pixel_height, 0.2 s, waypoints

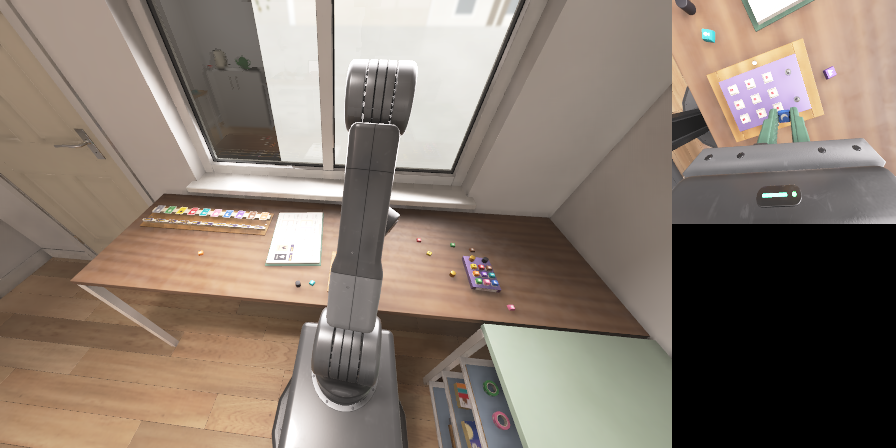R 84 671 506, -26 96 9, 34 0 94, 17. Base. Camera 739, 0 70 72, 100 0 0

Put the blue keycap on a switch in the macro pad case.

R356267067499483500483 B500500500
